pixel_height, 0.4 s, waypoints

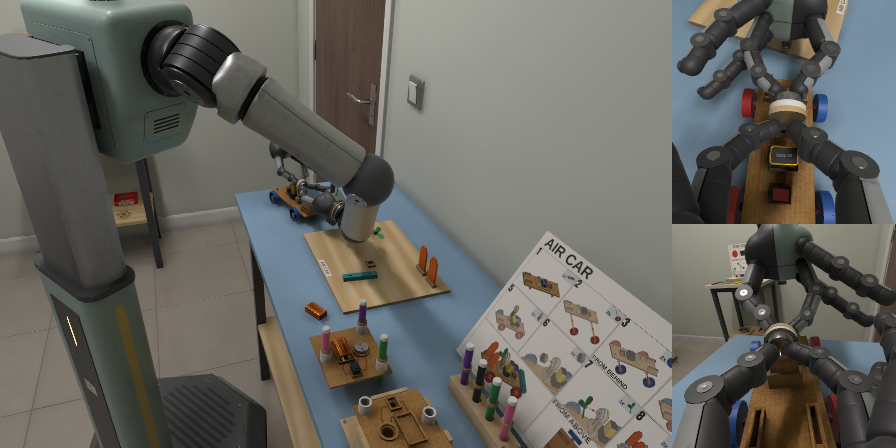R -65 656 1278, -57 0 82, 82 1 57, 6, tips 0 -13 145, 23 78 145, 0 10 147, -23 84 143. L -96 649 1323, 44 64 -63, -82 0 -57, 3, tips 0 11 145, 23 -101 131, 0 -9 146, -23 -101 131. Base. Camera 743, 1 52 86, 100 -2 0

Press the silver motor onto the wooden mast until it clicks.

R307187087500500500494t500509496i500500500m500484493r500505496 L298178095500501500501t500500500i500498498m500499500r500498498 B500500500
